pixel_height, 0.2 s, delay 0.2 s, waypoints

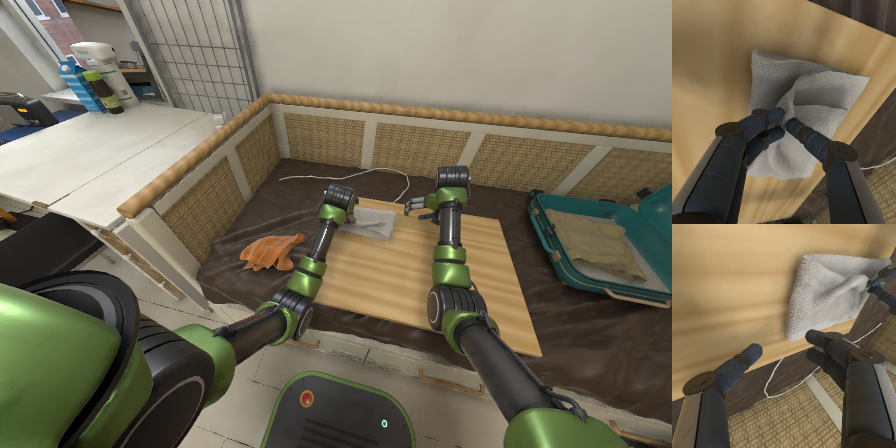R 295 599 589, -39 84 38, -89 -45 7, 47, tips 0 -33 145, 12 32 147, -12 32 146. L 59 645 610, 19 97 18, 9 -20 98, 0, tips 0 10 146, 12 -7 148, -12 -6 147. Base. Head 14 48. Camera 719, 0 74 67, 100 0 0

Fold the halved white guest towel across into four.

R414213120500500499501t500500500i500500500m500500500 L347218075506493501500t500484493i500514494m500511495 B500500500 E499500
